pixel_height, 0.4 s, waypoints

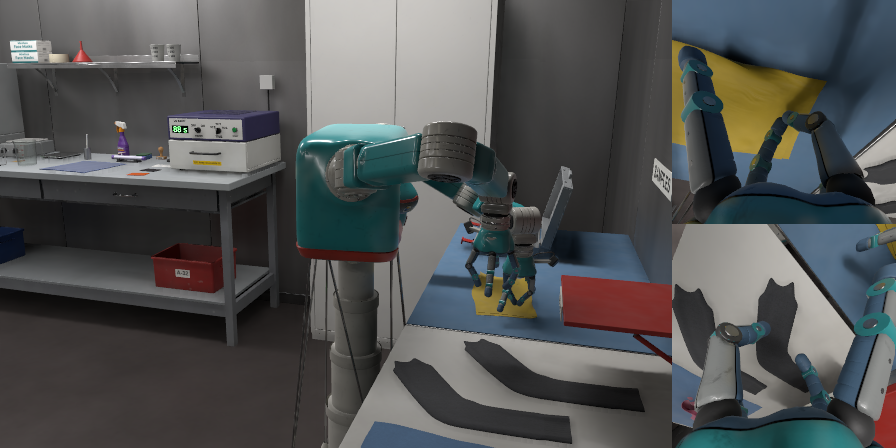R 339 470 1296, 0 100 1, 95 0 -32, 44, tips 0 -29 123, 96 0 108, 0 28 123, -96 0 109. L 460 595 1505, -1 100 1, 74 1 -67, 0, tips 0 7 123, 91 0 113, 0 -3 123, -89 0 115. Base. Camera 628, 0 25 97, 100 1 0

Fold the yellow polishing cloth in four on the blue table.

R491282158500500500501t500500500i500500500m500500500r499500500 L534307023499454499500t500497498i500500500m500505497r502500501 B500500500
